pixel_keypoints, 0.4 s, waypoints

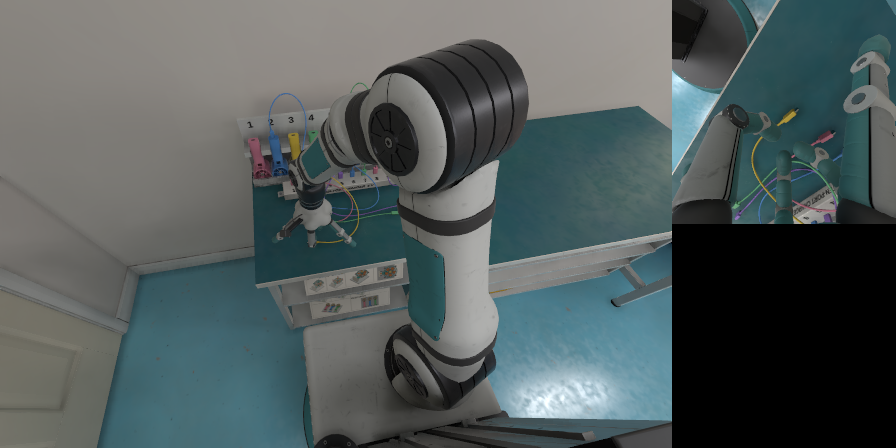R -62 27 819, -1 56 83, 6 -83 56, 22, tips 0 -19 133, 109 -35 133, 11 15 132, -11 15 132, -111 -36 130. Base. Head -10 56. Camera 756, 0 -56 -83

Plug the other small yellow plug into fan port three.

R476493573477533567478520560t500501500i504499496m500500500r500500500l499500499 B500500500
